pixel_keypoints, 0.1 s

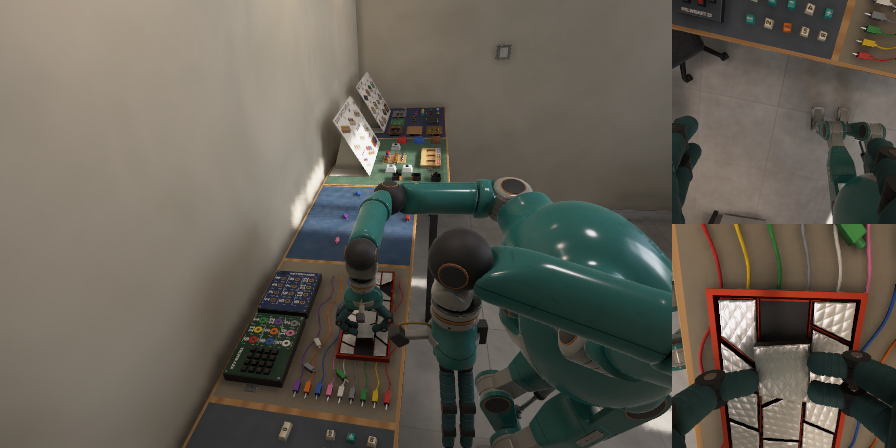R 71 264 990, 7 85 53, -99 2 11, 33, tips 0 -26 130, 12 24 130, -12 24 130. L 162 240 584, 8 85 52, 5 -52 85, 126, tips 0 75 145, 12 -74 147, -12 -74 147. Base. Camera 786, -8 -85 -52

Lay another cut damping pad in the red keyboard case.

R525620483534676483519674484t500503499i500497499m500497499 L615657500601685500620817500
